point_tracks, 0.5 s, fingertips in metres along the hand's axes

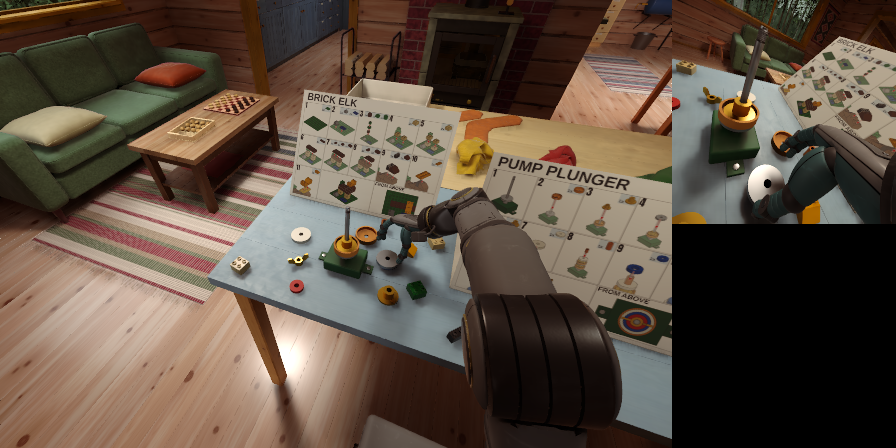R 125 54 670, -29 77 57, -39 -64 66, 65, tips 13 0 105, 20 78 105, 5 78 106. Base. Head 22 44. Camera 1341, 0 -72 -69
0: (412.5, 204.3, 0.602)
1: (399.6, 259.9, 0.642)
2: (380.3, 234.1, 0.699)
3 thumb: (0.013, 0.000, 0.105)
4 index: (0.020, 0.078, 0.105)
5 middle: (0.005, 0.078, 0.106)
base: (0.000, 0.000, 0.000)
head: (0.384, 0.766)

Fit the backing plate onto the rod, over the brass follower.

0: (410.2, 212.3, 0.619)
1: (397.9, 266.1, 0.659)
2: (379.1, 240.4, 0.716)
5 middle: (0.005, 0.079, 0.106)
head: (0.384, 0.768)
